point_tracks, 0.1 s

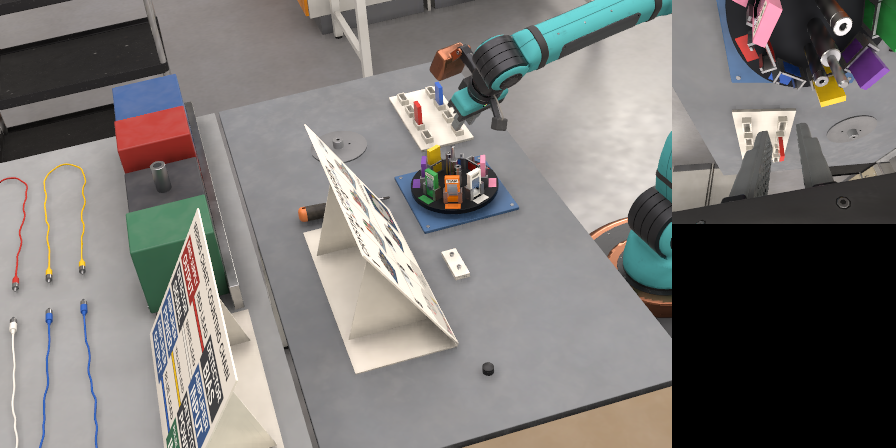R 271 -218 1887, -18 39 90, -84 41 -35, 25. Camera 2041, -12 -78 -62
0: (481.2, 90.5, 1.778)
1: (470.9, 116.5, 1.894)
2: (454.2, 124.4, 1.879)

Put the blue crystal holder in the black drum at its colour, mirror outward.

0: (471.4, 74.9, 1.831)
1: (464.4, 100.2, 1.948)
2: (447.0, 106.9, 1.935)
